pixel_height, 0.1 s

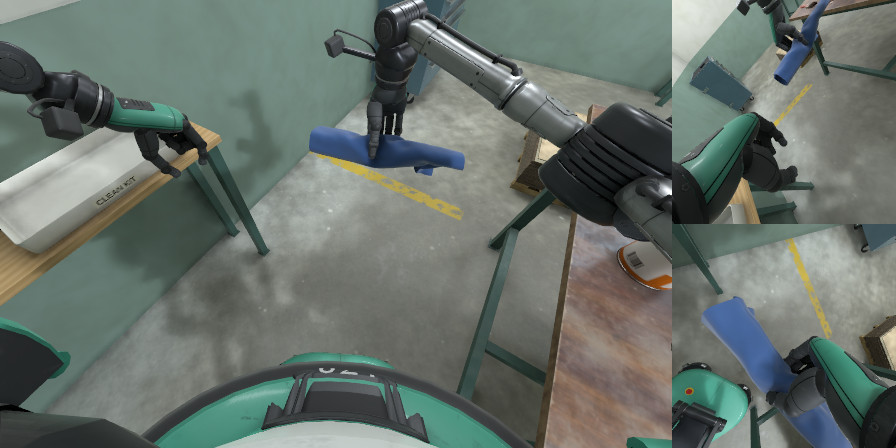R 80 373 437, -5 82 -57, 7 57 82, 27, tips 20 18 125, 20 63 127, 3 58 127, -13 55 122, -28 51 109. L -277 333 352, 0 100 -1, -76 0 -65, 20, tips 15 -22 124, 16 -72 125, 6 -43 74, -10 -41 66, -21 -39 60. Base. Head 4 52. Camera 526, 0 84 55, 100 1 0

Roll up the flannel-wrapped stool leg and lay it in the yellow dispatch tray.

R373149154500500500485t498536489i500477492m501487495r501496498l500499500 L187164193500500500499t500500500i500500500m500500500r500500500l501500499 B501500499
